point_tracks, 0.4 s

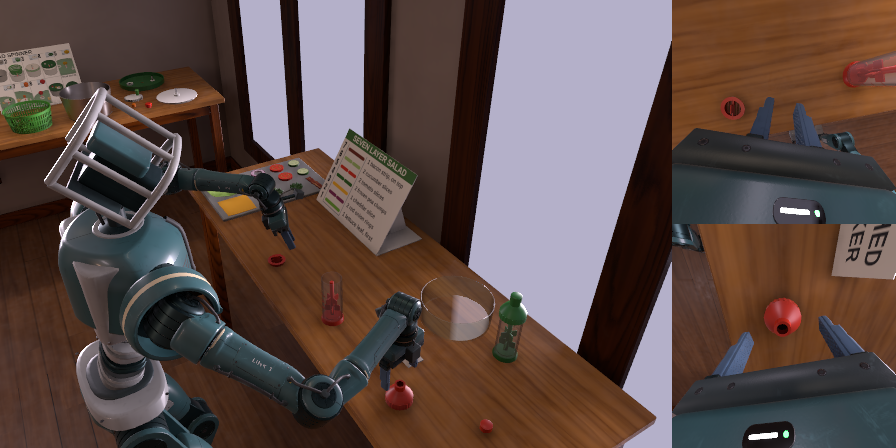R 153 359 1394, 1 83 56, 72 -39 57, 92. L -136 53 1734, 34 76 56, 13 55 -82, 28. Base. Camera 1961, -2 -83 -55
0: (401.1, 336.1, 1.328)
1: (383.0, 384.8, 1.363)
2: (413.5, 359.6, 1.426)
10: (273.8, 209.9, 1.667)
11: (290.3, 245.4, 1.714)
12: (289.3, 236.1, 1.754)
base: (0.000, 0.000, 0.000)

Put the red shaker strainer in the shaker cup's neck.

0: (401.1, 336.0, 1.327)
1: (382.9, 384.7, 1.362)
2: (413.5, 359.6, 1.426)
10: (259.0, 215.2, 1.747)
11: (277.7, 247.6, 1.796)
12: (276.4, 238.7, 1.835)
